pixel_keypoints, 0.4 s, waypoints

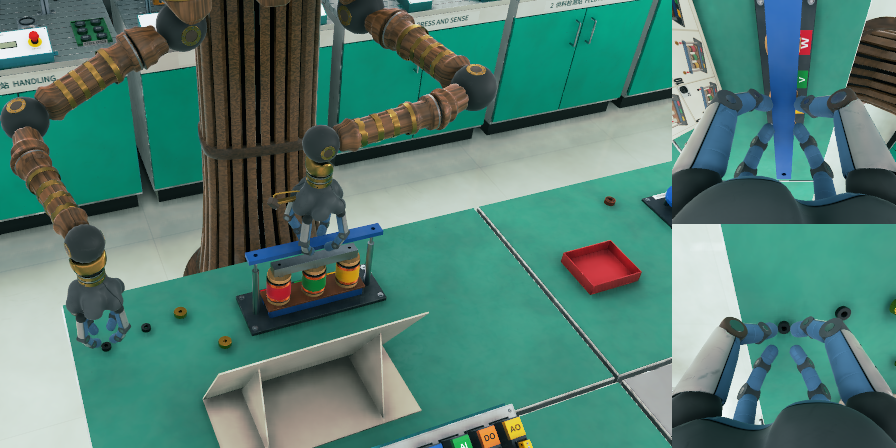R -544 254 1836, -5 75 65, 92 29 -25, 33, tips 0 -26 179, 27 0 179, 0 27 179, -26 0 179. L -49 39 1889, -6 76 65, -92 -29 26, 46, tips 0 32 178, 33 -1 178, 1 -33 178, -32 1 178. Base. Camera 1478, 6 -76 -65

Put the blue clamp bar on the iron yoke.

R261607500258654500279667500t500499500i500500500m500500500r500500500 L481472505470523503488534506t500483492i476506489m496524488r523494489 B500500500
